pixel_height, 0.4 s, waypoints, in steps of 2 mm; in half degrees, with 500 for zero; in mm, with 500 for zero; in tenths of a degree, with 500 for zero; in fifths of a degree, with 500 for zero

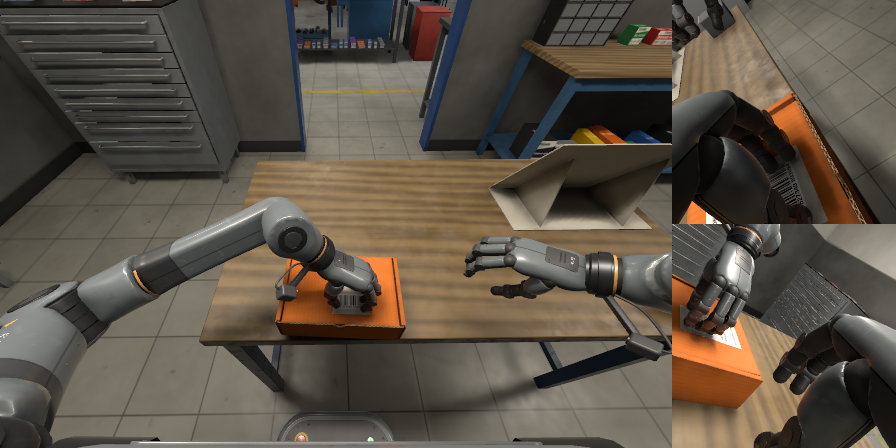R 275 419 234, -35 91 23, -76 -42 49, 45, tips 17 16 123, 26 77 124, 6 78 124, -15 78 121. L 29 496 223, 0 100 -9, -100 0 0, 39, tips 17 -19 124, 26 -74 124, 6 -74 123, -15 -75 121. Base. Head 0 49. Camera 1390, 0 75 66, 100 0 0

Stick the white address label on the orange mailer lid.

R484278485500500500530t500483500i502517500m500517500r499517500 L345294460500499500533t500517499i502483500m500477501r498482500 B500500500
